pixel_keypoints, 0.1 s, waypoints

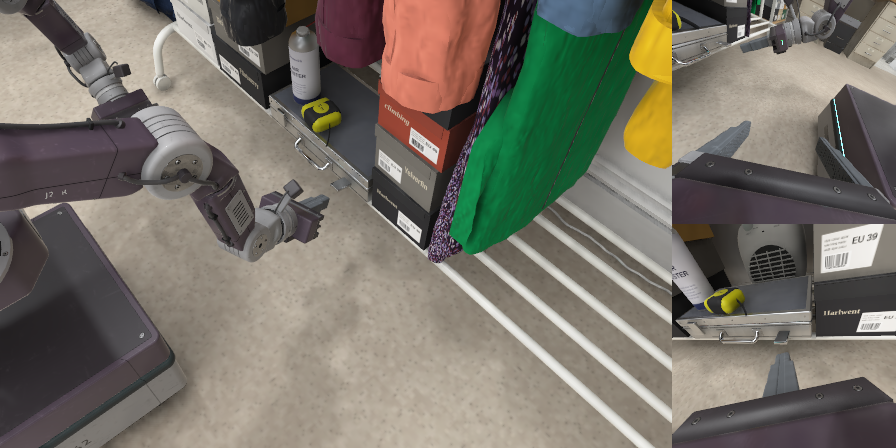R -29 -44 1135, 46 -25 85, 84 43 -33, 0. L -380 -132 1178, 54 84 6, -70 48 -53, 110. Camera 1112, -1 -60 -80

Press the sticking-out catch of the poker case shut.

R461483528488459525496465525 L287332500
